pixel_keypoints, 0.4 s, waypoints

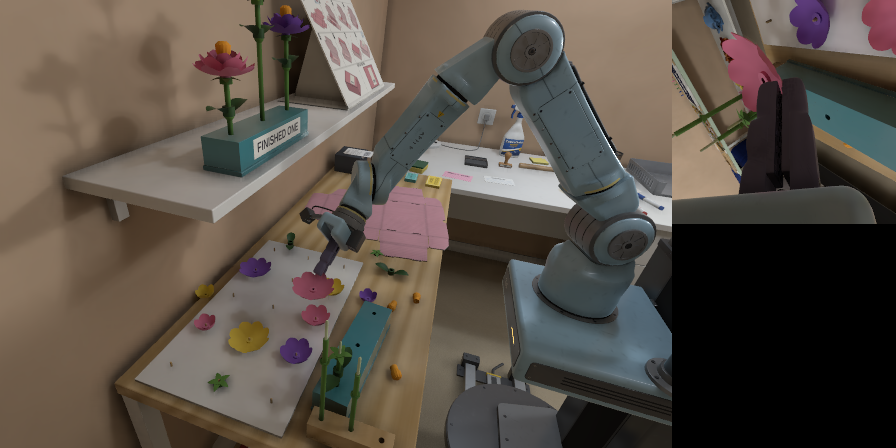R -27 83 659, -49 85 -20, 21 34 92, 1. Base. Camera 535, 6 -87 -50

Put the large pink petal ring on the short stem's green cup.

R544494321506591317508593313
